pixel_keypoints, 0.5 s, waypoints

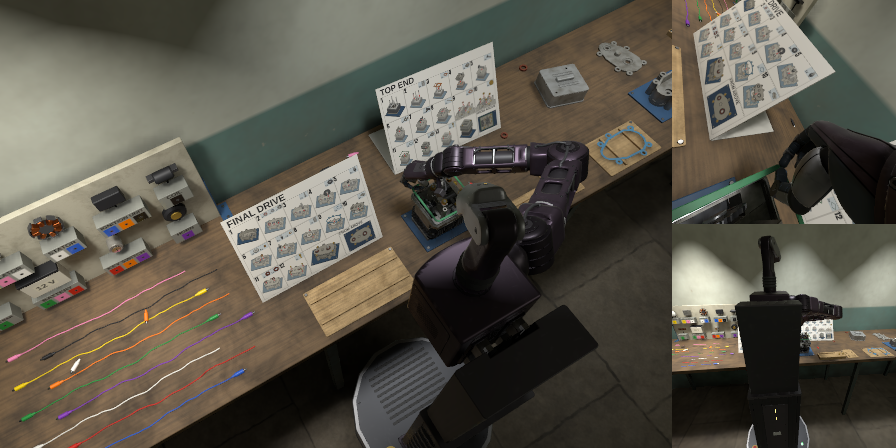R 223 -105 1461, 5 46 89, -91 -35 23, 0, tips 14 30 90, 16 44 92, 5 38 55, -8 35 49, -18 34 44. Base. Camera 1407, -5 -48 -88

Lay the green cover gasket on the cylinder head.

R578414505579450504570444505t501504498i500496497m500500500r500499501l500500500 B500500500
